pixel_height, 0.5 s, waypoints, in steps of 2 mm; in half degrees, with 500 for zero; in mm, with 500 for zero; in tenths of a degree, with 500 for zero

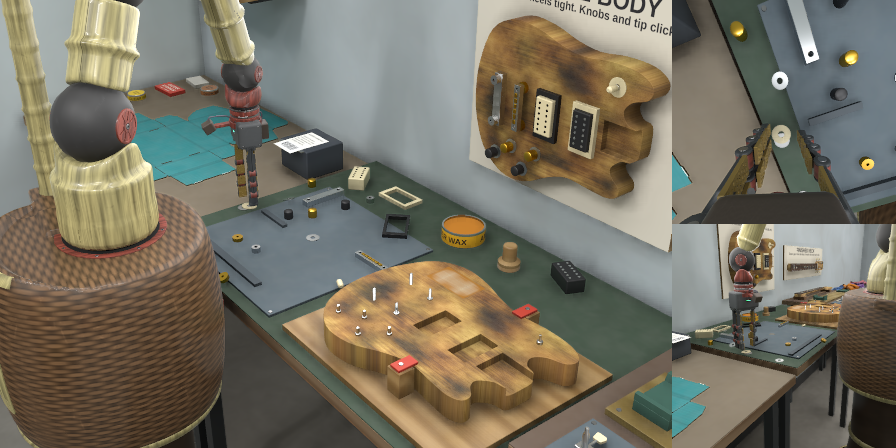R -209 836 1708, 0 100 0, 31 0 -95, 42. Base. Camera 1695, -1 47 88, 100 2 0

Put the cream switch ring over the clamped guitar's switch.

R245196423500500500497
